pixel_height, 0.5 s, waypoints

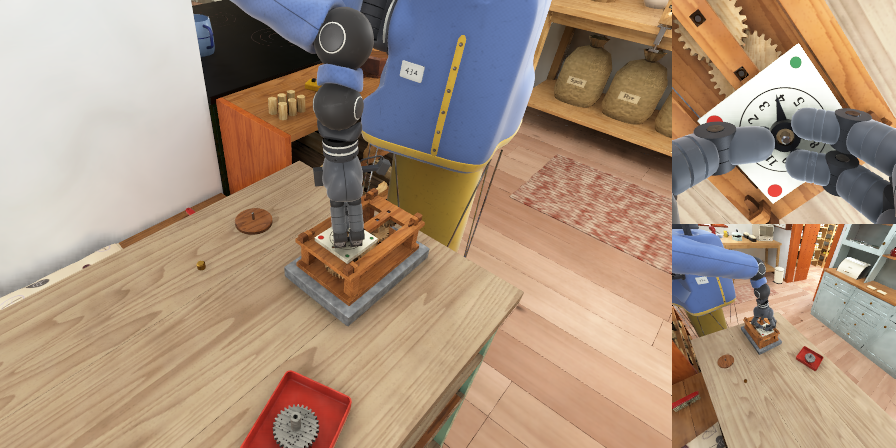R 40 562 620, 10 99 -5, 11 -6 -99, 9, tips 0 -18 159, 15 14 162, -15 12 161. Base. Camera 687, 2 65 76, 100 -4 0

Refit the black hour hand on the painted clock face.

R344234125500500500507t500496500i500504500m500504500 B500500500
